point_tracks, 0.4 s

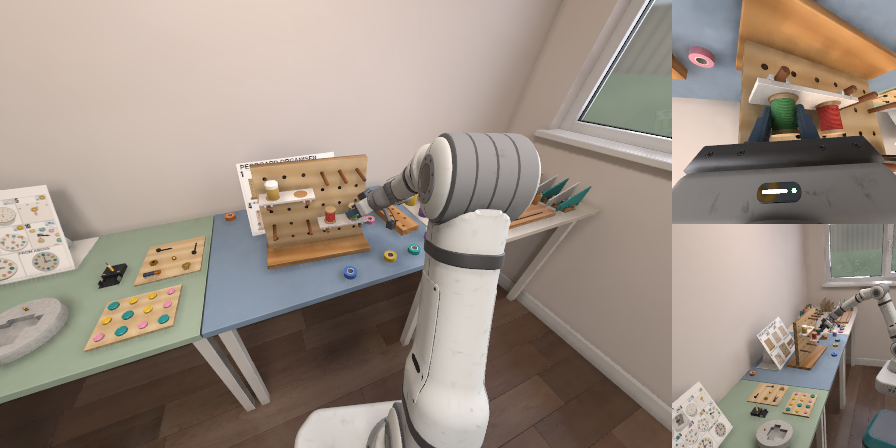R 62 -44 808, -50 22 84, -72 43 -54, 34. Base. Head -5 37. Camera 614, 0 -80 -60
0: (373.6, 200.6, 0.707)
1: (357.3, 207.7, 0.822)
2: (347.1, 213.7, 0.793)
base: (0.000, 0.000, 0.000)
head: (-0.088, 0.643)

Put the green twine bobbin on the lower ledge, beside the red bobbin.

0: (373.6, 200.6, 0.707)
1: (359.1, 206.8, 0.828)
2: (345.1, 215.0, 0.788)
